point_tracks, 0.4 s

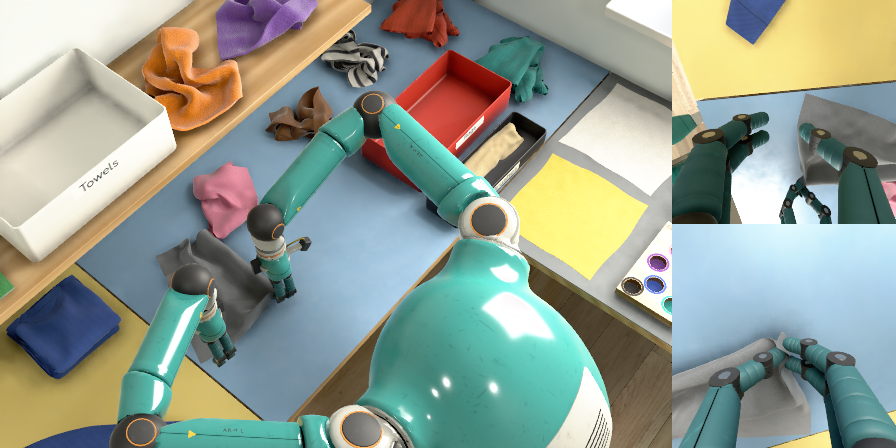R -119 138 1825, 6 60 80, 51 67 -54, 0, tips 0 -7 144, 12 7 146, -12 7 145. L -236 235 1675, 3 56 83, -65 -61 44, 33, tips 0 25 146, 12 -25 147, -12 -24 147. Base. Camera 1614, -4 -57 -82
0: (271.7, 256.0, 1.729)
1: (276.1, 285.3, 1.830)
2: (280.6, 292.1, 1.820)
3: (0.000, -0.007, 0.144)
4: (0.012, 0.007, 0.146)
5: (-0.012, 0.007, 0.145)
10: (202.3, 315.2, 1.576)
11: (204.1, 335.7, 1.686)
12: (220.3, 354.2, 1.663)
13: (0.000, 0.025, 0.146)
14: (0.012, -0.025, 0.147)
15: (-0.012, -0.024, 0.147)
base: (0.000, 0.000, 0.000)

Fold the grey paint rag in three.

0: (271.6, 256.4, 1.729)
1: (275.9, 285.6, 1.830)
2: (280.5, 292.5, 1.819)
3: (0.000, 0.000, 0.140)
4: (0.012, 0.002, 0.143)
5: (-0.012, 0.002, 0.143)
10: (202.2, 315.6, 1.575)
11: (203.9, 336.0, 1.686)
12: (220.1, 354.5, 1.663)
14: (0.012, -0.024, 0.147)
15: (-0.012, -0.023, 0.147)
base: (-0.023, 0.011, -0.157)
